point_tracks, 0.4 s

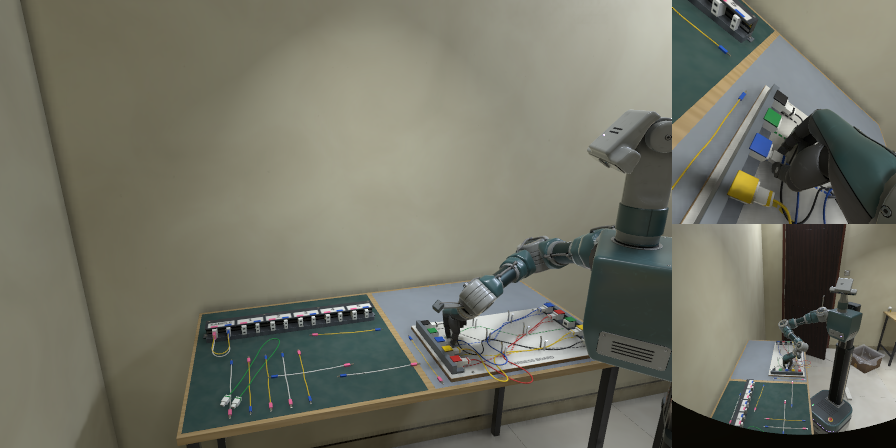R 347 346 1259, 3 95 32, -17 -31 94, 2, tips 15 34 124, 16 58 125, 7 45 63, -10 43 55, -22 42 51. Base. Camera 745, -2 -96 -29
0: (452.4, 302.3, 1.221)
1: (451.5, 339.7, 1.248)
2: (448.3, 335.5, 1.269)
3: (0.015, 0.034, 0.124)
4: (0.016, 0.058, 0.125)
5: (0.007, 0.045, 0.063)
6: (-0.010, 0.043, 0.055)
7: (-0.022, 0.042, 0.051)
base: (0.000, 0.000, 0.000)

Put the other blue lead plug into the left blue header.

0: (451.9, 302.5, 1.219)
1: (450.1, 339.8, 1.248)
2: (447.3, 336.0, 1.267)
3: (0.019, 0.055, 0.116)
4: (0.020, 0.037, 0.116)
6: (-0.011, 0.042, 0.056)
